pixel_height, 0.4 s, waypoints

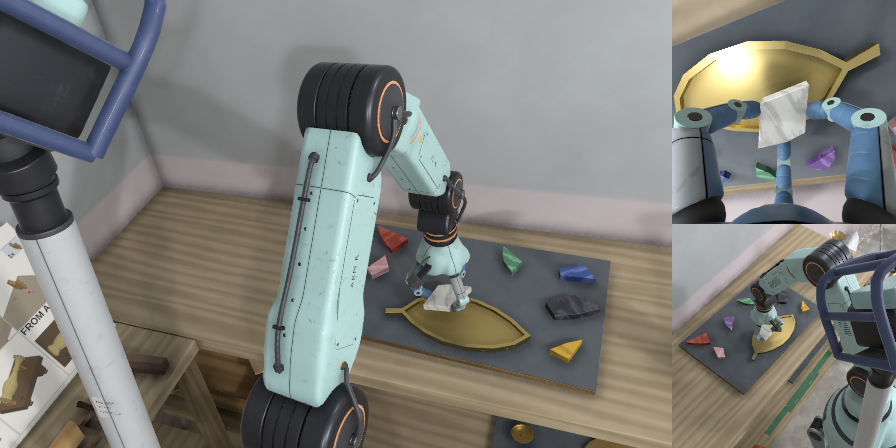R 101 842 810, 5 100 1, -35 1 94, 53, tips 0 -35 140, 29 17 139, -29 17 139. Base. Camera 900, -8 62 78, 99 13 0

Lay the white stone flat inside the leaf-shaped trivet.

R448297048500512506485t500505498i494494498m505497499 B500500500
